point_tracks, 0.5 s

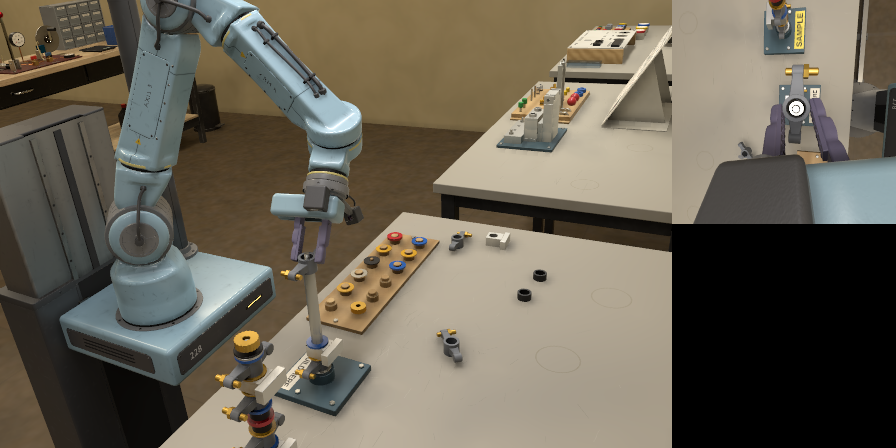R -28 45 911, -13 97 -21, -94 -6 32, 26. Base. Camera 666, -9 -90 -43
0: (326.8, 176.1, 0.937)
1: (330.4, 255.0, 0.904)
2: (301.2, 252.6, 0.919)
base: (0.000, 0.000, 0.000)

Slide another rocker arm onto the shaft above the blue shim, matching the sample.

0: (331.8, 222.8, 0.970)
1: (332.4, 300.2, 0.939)
2: (309.7, 297.7, 0.951)
